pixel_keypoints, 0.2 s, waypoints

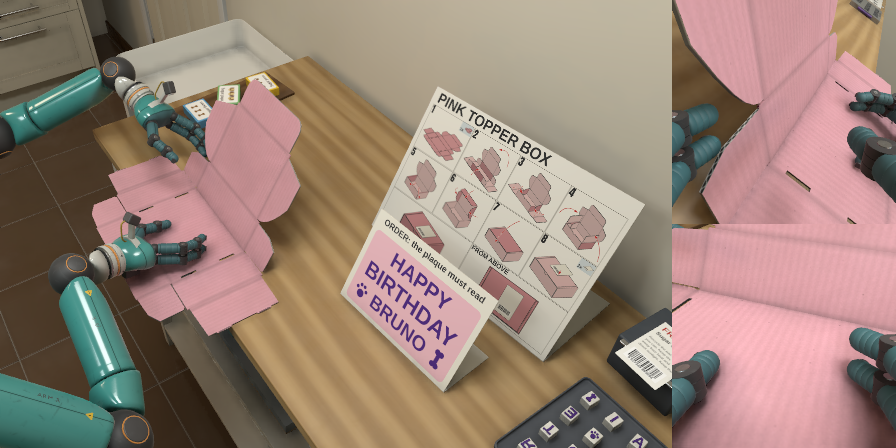R -300 21 1267, 61 -28 74, 78 36 -51, 85, tips 0 -52 146, 12 50 147, -12 50 147. L -306 -150 1357, 68 72 -14, -46 27 -84, 84, tips 0 51 145, 12 -50 147, -12 -50 147. Base. Camera 912, 0 -72 -69

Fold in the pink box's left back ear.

R296549506328508509366537507t500496500i500500500m500495501 L316342510334413513368395515t500500500i500499500m500501501 B500500500
